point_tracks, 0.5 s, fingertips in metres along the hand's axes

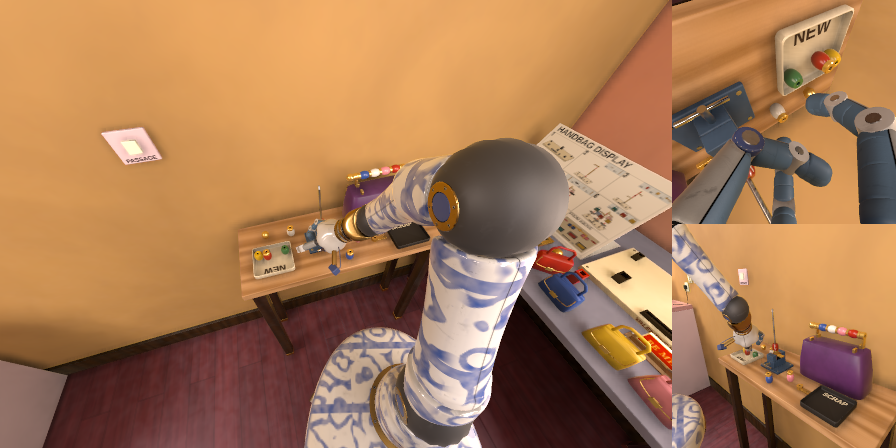R -76 59 710, -62 27 73, -68 -65 -34, 43, tips 0 28 102, 26 15 147, -26 15 147. Camera 675, 0 -66 -76
0: (334.5, 233.3, 0.622)
1: (316.5, 249.9, 0.720)
2: (301.0, 236.4, 0.699)
3 thumb: (0.000, 0.028, 0.102)
4 index: (0.026, 0.015, 0.147)
5 middle: (-0.026, 0.015, 0.147)

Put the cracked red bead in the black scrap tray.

0: (358.0, 221.4, 0.664)
1: (338.8, 237.5, 0.766)
2: (325.5, 223.4, 0.748)
3 thumb: (0.000, 0.028, 0.103)
